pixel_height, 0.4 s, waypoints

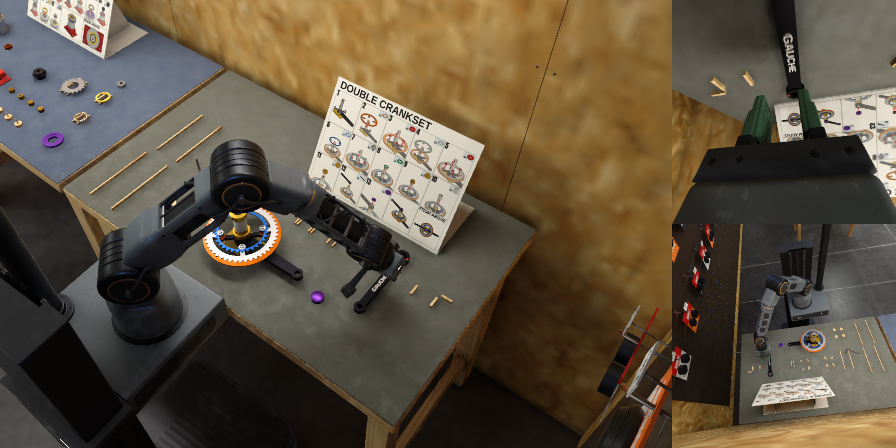R 118 1189 835, 26 91 33, -79 0 61, 34. Base. Camera 1273, 0 78 63, 100 0 0

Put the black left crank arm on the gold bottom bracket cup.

R391262062468501525500
